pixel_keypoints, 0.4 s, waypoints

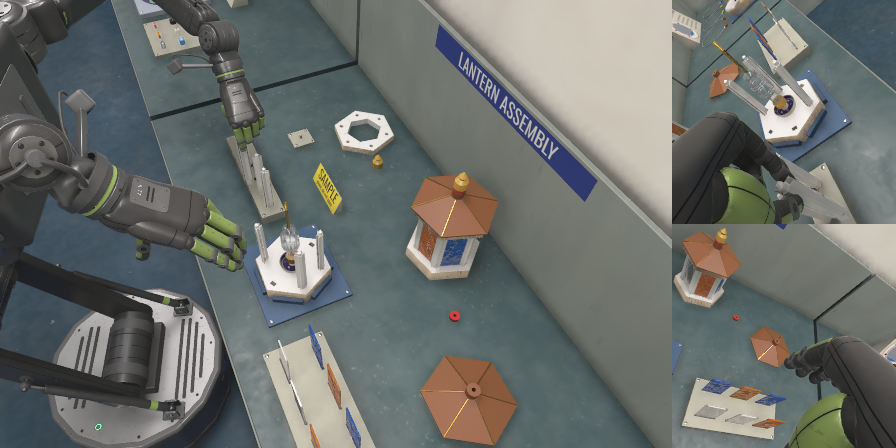R -184 31 642, 0 61 80, 100 -8 6, 96, tips 15 -12 123, 21 106 124, 4 106 125, -13 107 122, -28 104 102. L -207 -177 1127, 2 64 77, -40 -70 59, 0, tips 15 -36 124, 17 -55 125, 7 -44 67, -9 -40 59, -21 -40 54. Base. Camera 1731, 0 -61 -80

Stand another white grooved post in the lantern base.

R330443500308542500400531500 L393353434401416440404425439t502484494i502517493m500500497r499499498l500499498 B500500500
